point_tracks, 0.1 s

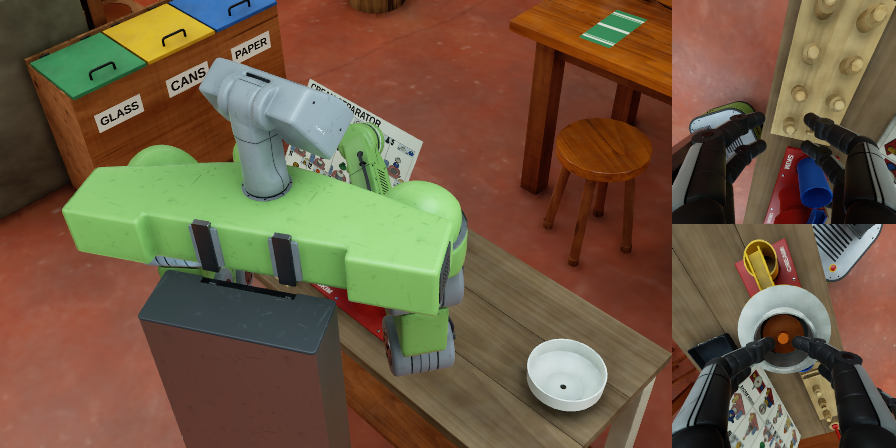R 69 20 1772, 7 73 68, -93 30 -22, 17, tips 18 -16 146, 18 17 146, -18 49 147, -18 -49 147. L -163 33 1927, 7 74 67, 58 -58 57, 42, tips 18 29 147, 18 -29 147, -18 -29 146, -18 29 147. Base. Camera 2174, -7 -73 -68
0: (363.4, 191.0, 1.691)
1: (373.8, 229.5, 1.776)
2: (358.5, 234.4, 1.768)
3: (0.018, -0.016, 0.146)
4: (0.018, 0.017, 0.146)
5: (-0.018, 0.049, 0.147)
6: (-0.018, -0.049, 0.147)
10: (261.1, 199.0, 1.846)
11: (275.8, 228.9, 1.945)
12: (259.8, 244.1, 1.909)
13: (0.018, 0.029, 0.147)
14: (0.018, -0.029, 0.147)
15: (-0.018, -0.029, 0.146)
16: (-0.018, 0.029, 0.147)
base: (0.000, 0.000, 0.000)

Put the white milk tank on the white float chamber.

0: (364.5, 190.6, 1.691)
1: (375.2, 230.0, 1.774)
2: (359.2, 233.3, 1.770)
4: (0.018, 0.017, 0.147)
6: (-0.018, -0.049, 0.146)
10: (261.1, 199.1, 1.846)
11: (275.8, 228.9, 1.945)
12: (259.7, 244.1, 1.909)
14: (0.018, -0.030, 0.147)
15: (-0.018, -0.029, 0.147)
